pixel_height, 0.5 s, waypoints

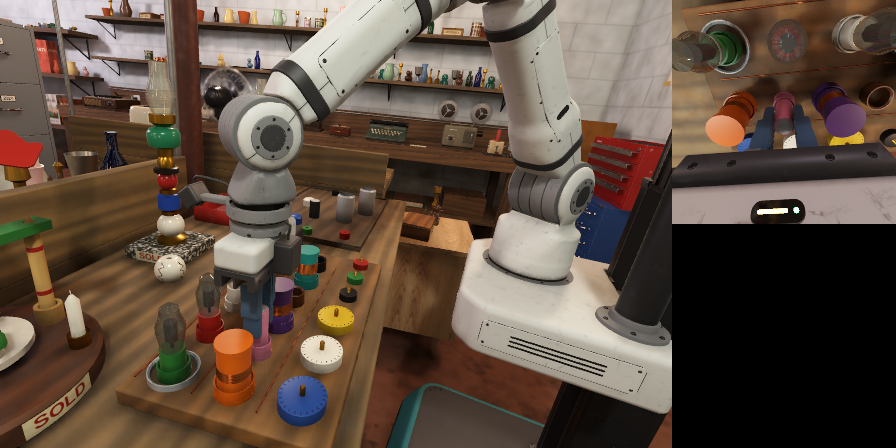R -72 264 357, 0 100 0, 25 0 97, 21. Camera 340, 3 35 94, 100 -9 0

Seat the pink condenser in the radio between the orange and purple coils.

R258327063500500500494
